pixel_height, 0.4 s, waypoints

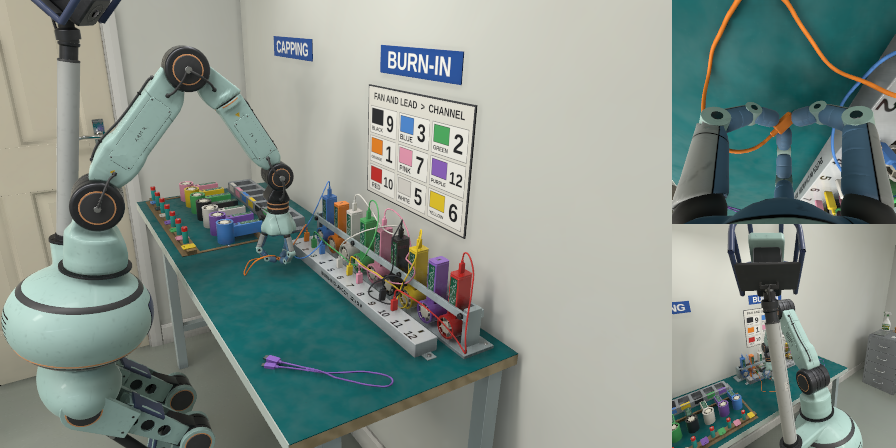R -162 649 1364, -1 100 -3, 98 2 18, 15, tips 0 -15 132, 16 9 131, -12 7 132. Base. Camera 683, 0 37 93, 100 1 0

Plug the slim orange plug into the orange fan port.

R277229130493479493486t500504498i497498498m503496498 B500500500
